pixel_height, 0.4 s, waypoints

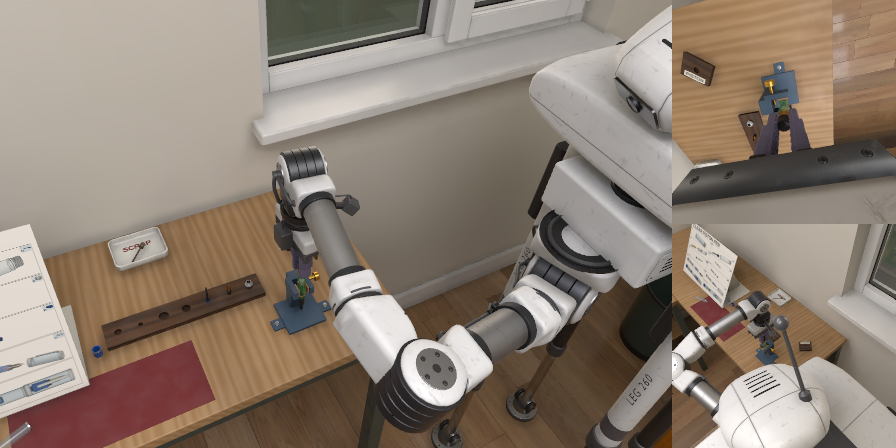R -23 781 673, 0 100 0, 49 0 -87, 15. Base. Camera 931, 4 71 71, 100 -5 0

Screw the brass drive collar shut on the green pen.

R301265150501601499485 B500500500
